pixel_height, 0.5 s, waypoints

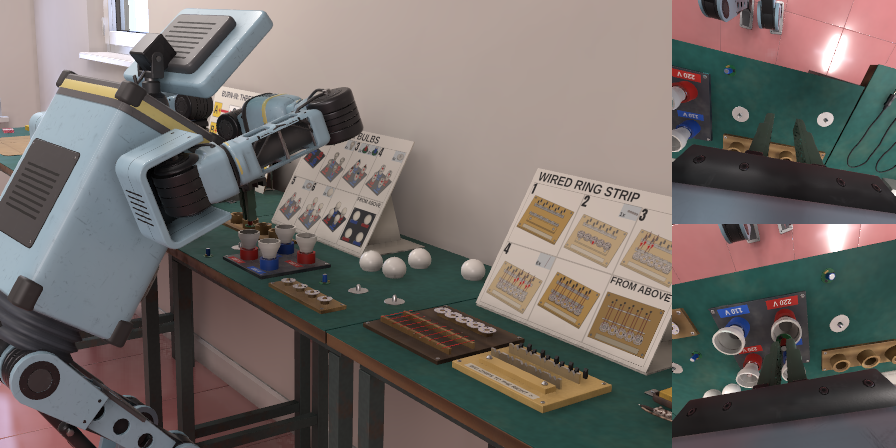R -193 491 2094, 11 99 8, -59 0 81, 9. L -337 469 2260, 0 100 0, -54 0 84, 28. Base. Camera 603, 0 24 97, 100 -1 0

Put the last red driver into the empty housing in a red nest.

R247218102500506501491 L196189133500500500500 B500500500
